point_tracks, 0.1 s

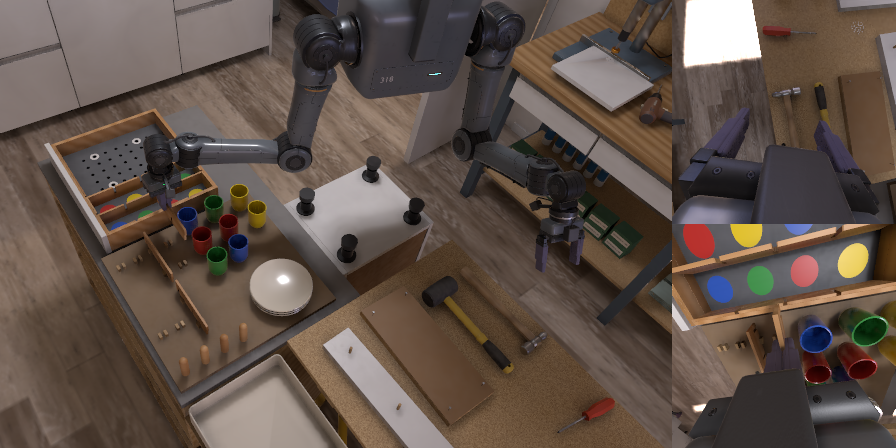R -496 -58 1641, -14 64 75, 79 -39 48, 5. L 575 99 1464, 5 92 39, -95 17 -28, 94. Camera 1443, 11 -62 -78
0: (160.4, 173.7, 1.551)
1: (160.3, 204.6, 1.635)
2: (168.3, 201.4, 1.647)
10: (561.5, 218.6, 1.417)
11: (538.0, 265.5, 1.449)
12: (574.9, 257.2, 1.480)

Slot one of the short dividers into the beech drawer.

0: (162.4, 159.2, 1.584)
1: (161.6, 190.3, 1.667)
2: (167.9, 188.0, 1.677)
10: (561.6, 218.6, 1.418)
11: (538.1, 265.5, 1.449)
12: (574.9, 257.2, 1.480)
